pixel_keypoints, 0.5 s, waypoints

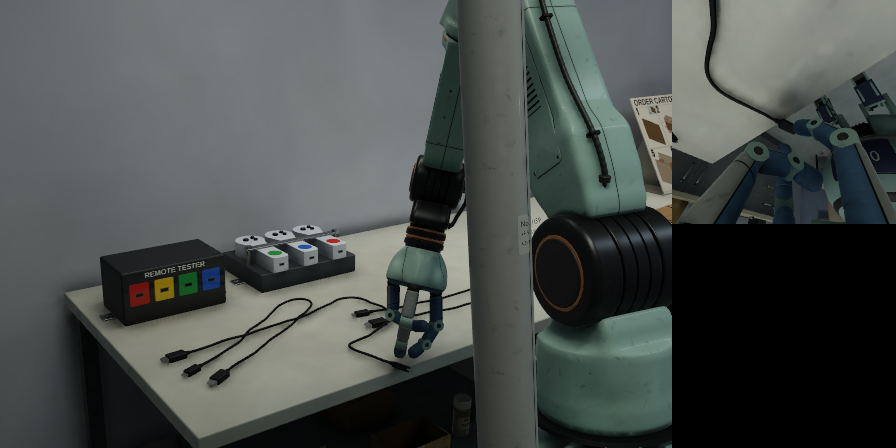R 98 182 1102, -22 98 -2, 77 16 -62, 31, tips 0 29 102, 18 11 147, -18 10 147. Base. Camera 525, 1 -96 -29

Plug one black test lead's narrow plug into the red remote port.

R586585506550692500575707502t500500500i500500500m500500500 B500500500
